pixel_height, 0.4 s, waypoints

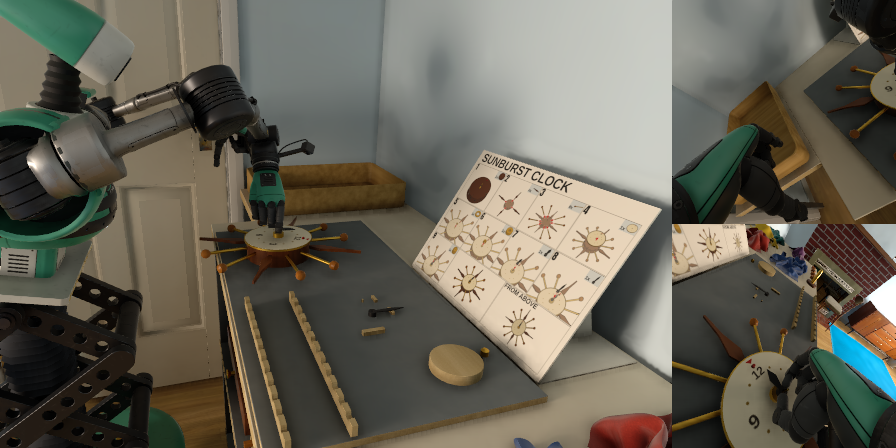R -122 387 997, 3 100 4, 18 3 -98, 3, tips 17 33 106, 19 57 108, 7 45 63, -10 43 56, -22 42 51. L -262 289 1263, 0 100 1, -95 0 -31, 61, tips 15 6 124, 15 -98 126, 6 -43 74, -10 -40 66, -22 -39 60. Base. Camera 457, 1 34 94, 100 -3 0

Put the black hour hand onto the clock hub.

R276234060500500500497t503519489i504481487m500500500r500500500l500500499 L236161167500500500501t501499500i500498499m499500500r500500500l500500500 B500500500
